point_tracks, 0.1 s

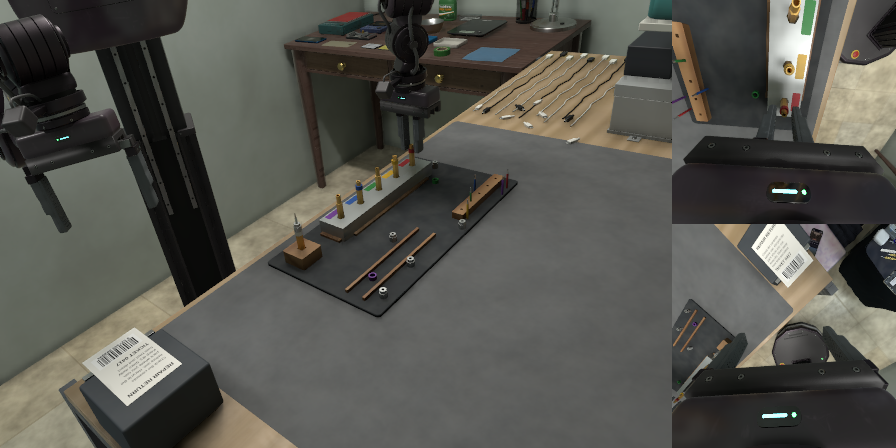R -303 -19 695, 24 88 42, -96 27 -1, 110. L 154 -161 1067, 13 84 54, -75 -27 60, 21. Base. Camera 539, -13 -83 -54
0: (63.9, 122.0, 0.645)
1: (153.0, 195.5, 0.696)
2: (57.9, 222.2, 0.694)
10: (407.9, 86.0, 1.003)
11: (402.5, 141.9, 1.079)
12: (419.5, 145.6, 1.054)
base: (0.000, 0.000, 0.000)

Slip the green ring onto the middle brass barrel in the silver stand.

0: (63.7, 122.1, 0.645)
1: (152.9, 195.6, 0.695)
2: (57.8, 222.3, 0.694)
10: (407.4, 79.6, 0.995)
11: (402.1, 136.4, 1.071)
12: (419.6, 139.7, 1.047)
base: (0.000, 0.000, -0.001)
